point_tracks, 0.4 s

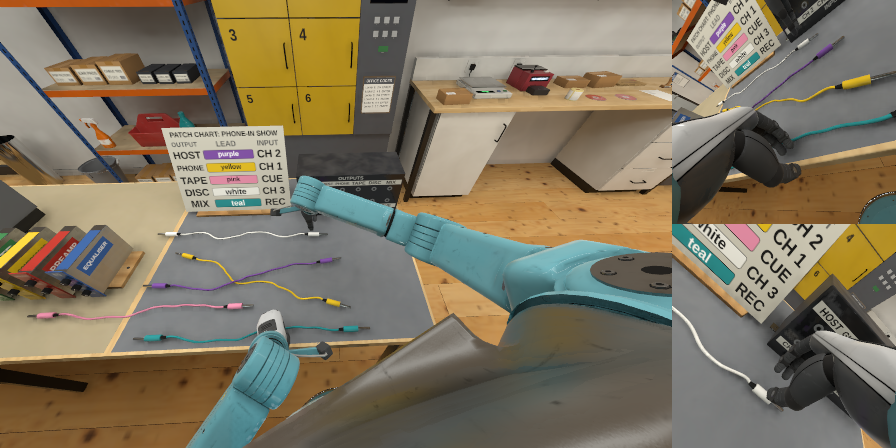R -78 -5 718, 0 69 72, -2 -72 69, 24, tips 15 28 125, 24 66 126, 6 66 126. L -125 270 520, 3 70 71, 47 62 -63, 24, tips 15 -28 124, 24 -67 126, 7 -66 125. Base. Head -28 48. Camera 1451, 0 -66 -75
0: (307.1, 191.6, 0.632)
1: (310.2, 226.3, 0.703)
2: (311.0, 216.6, 0.733)
3: (0.015, 0.028, 0.125)
4: (0.024, 0.066, 0.126)
5: (0.006, 0.066, 0.126)
10: (268.7, 318.9, 0.434)
11: (284.0, 348.7, 0.506)
12: (278.0, 330.9, 0.533)
13: (0.015, -0.028, 0.124)
14: (0.024, -0.067, 0.126)
15: (0.007, -0.066, 0.125)
base: (0.000, 0.000, 0.000)
head: (-0.488, 0.844)

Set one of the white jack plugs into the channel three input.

0: (307.4, 192.8, 0.636)
1: (310.4, 227.1, 0.708)
2: (311.1, 217.3, 0.738)
4: (0.024, 0.066, 0.125)
5: (0.006, 0.066, 0.125)
10: (268.7, 318.9, 0.434)
11: (284.1, 348.7, 0.506)
12: (278.1, 330.7, 0.533)
13: (0.015, -0.027, 0.124)
14: (0.024, -0.067, 0.125)
